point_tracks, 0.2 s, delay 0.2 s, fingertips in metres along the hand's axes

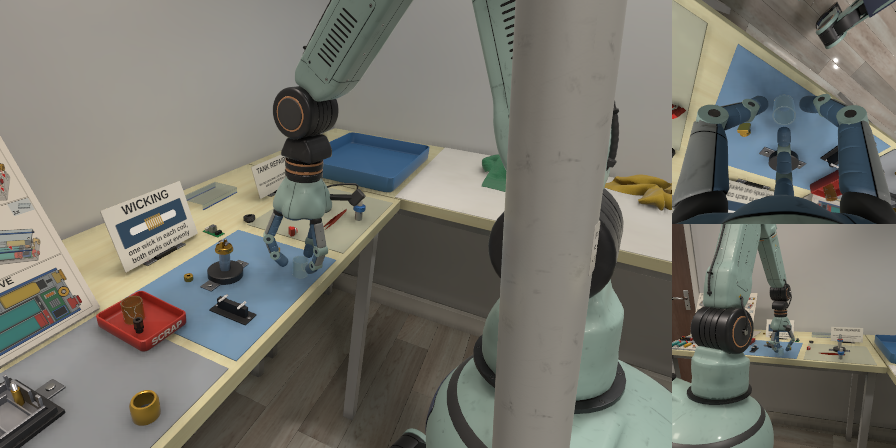R -61 59 723, -7 90 43, -38 38 -84, 42, tips 0 -29 146, 25 14 146, -25 15 147. Base. Camera 407, 6 -90 -44
0: (302.2, 192.8, 0.671)
1: (307.6, 249.4, 0.749)
2: (291.5, 265.4, 0.696)
3 thumb: (0.000, -0.029, 0.146)
4 index: (0.025, 0.014, 0.146)
5 middle: (-0.025, 0.015, 0.147)
base: (0.000, 0.000, 0.000)

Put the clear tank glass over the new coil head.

0: (302.1, 192.8, 0.671)
1: (306.0, 251.0, 0.743)
2: (293.3, 263.6, 0.702)
3 thumb: (0.000, -0.022, 0.146)
4 index: (0.019, 0.011, 0.146)
5 middle: (-0.017, 0.010, 0.146)
